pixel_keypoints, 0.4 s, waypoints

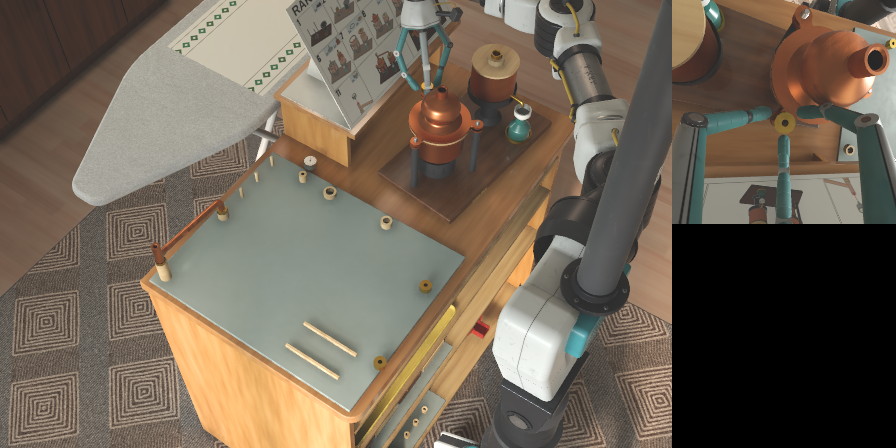R 196 -297 1954, 14 82 56, -85 38 -35, 35, tips 0 -24 199, 21 12 199, -21 12 200. Base. Camera 1615, -4 -58 -81

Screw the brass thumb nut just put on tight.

R584217500588288504591300496t500505500i495498500m505498500 B500500500
